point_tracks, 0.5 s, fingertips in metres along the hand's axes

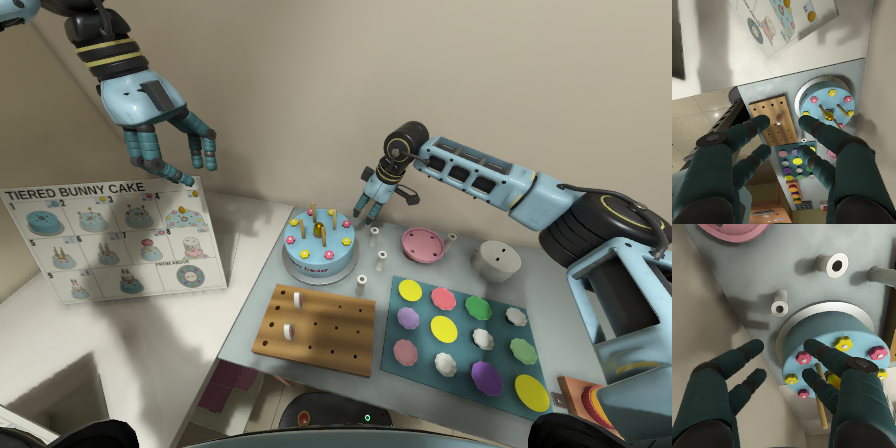R 85 -37 610, -23 53 82, -50 66 -57, 40, tips 19 -28 131, 19 28 131, -19 28 131, -19 -28 131. L -236 -89 366, 16 71 69, 45 -67 59, 29, tips 19 23 131, 19 -22 131, -19 -22 131, -19 23 131. Base. Camera 579, 0 -66 -75
0: (384.0, 178.8, 0.512)
1: (370.6, 202.6, 0.628)
2: (361.3, 216.4, 0.593)
3 thumb: (0.019, -0.028, 0.131)
4 index: (0.019, 0.028, 0.131)
5 middle: (-0.019, 0.028, 0.131)
6 ring: (-0.019, -0.028, 0.131)
10: (133.0, 84.9, 0.283)
11: (202.1, 160.6, 0.380)
12: (177.4, 176.4, 0.351)
13 thumb: (0.019, 0.023, 0.131)
14 index: (0.019, -0.022, 0.131)
15 middle: (-0.019, -0.022, 0.131)
16 ring: (-0.019, 0.023, 0.131)
base: (0.000, 0.000, 0.000)

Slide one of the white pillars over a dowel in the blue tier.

0: (387.7, 193.7, 0.544)
1: (374.3, 213.8, 0.659)
2: (365.8, 227.6, 0.624)
3 thumb: (0.018, -0.028, 0.131)
10: (133.1, 85.1, 0.284)
11: (202.2, 160.6, 0.381)
12: (177.3, 176.5, 0.351)
14 index: (0.019, -0.023, 0.132)
15 middle: (-0.019, -0.023, 0.132)
